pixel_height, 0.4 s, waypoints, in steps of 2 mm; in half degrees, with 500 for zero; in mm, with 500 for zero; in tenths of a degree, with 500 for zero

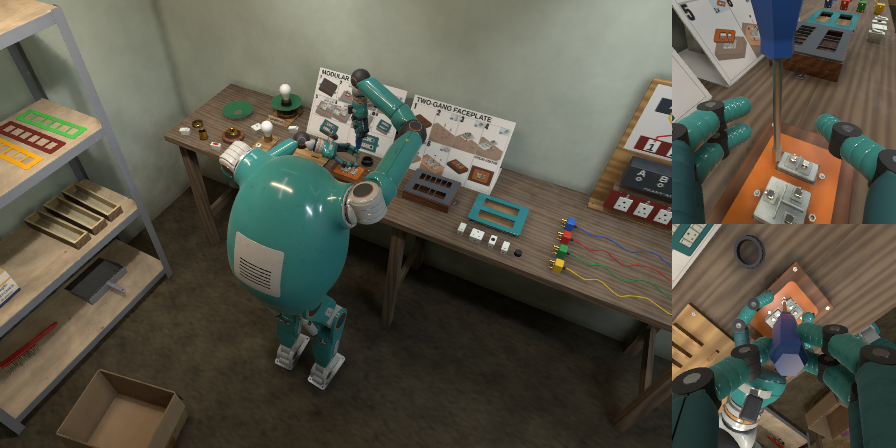R 86 1129 1538, 0 100 0, 37 0 -93, 14, tips 0 -15 145, 12 17 146, -12 14 145. L 77 1256 1531, 94 33 -11, -12 1 -99, 50, tips 0 34 145, 12 -33 147, -12 -33 147. Base. Camera 2171, 0 73 68, 100 0 0

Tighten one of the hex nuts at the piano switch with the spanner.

R358132520500499498487t500511496i500488496m500496499 L355158457500500500501t500500500i500500499m500500500 B500500500
